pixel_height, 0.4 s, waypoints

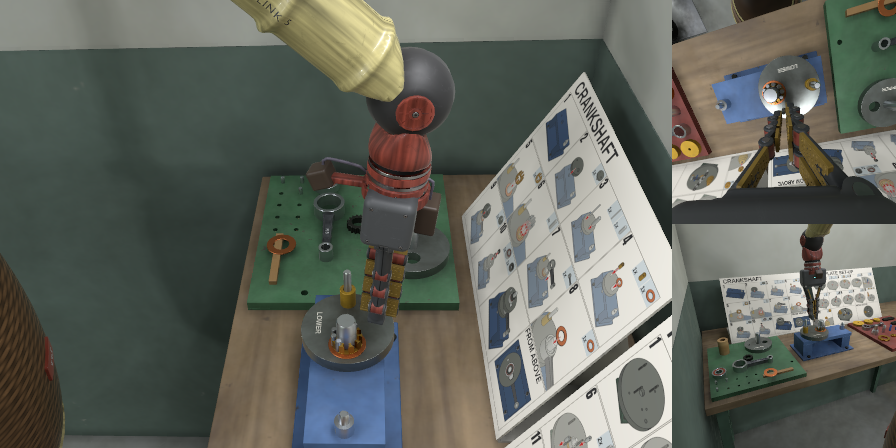R 26 600 566, -11 99 -3, 23 5 97, 5. Camera 743, -3 64 77, 100 4 0

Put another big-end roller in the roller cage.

R373308141500502500495
